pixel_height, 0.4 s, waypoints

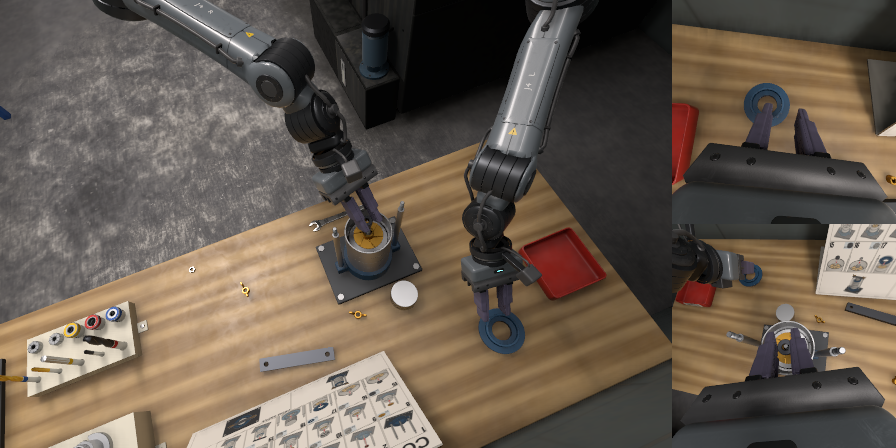R 16 600 286, 40 77 -50, -78 0 -62, 21. L 255 728 145, 17 77 -62, -96 0 -26, 33. Base. Camera 821, -6 90 42, 100 7 0

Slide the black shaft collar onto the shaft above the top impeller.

R369221216500500500479 L506320057500503500500 B500500500
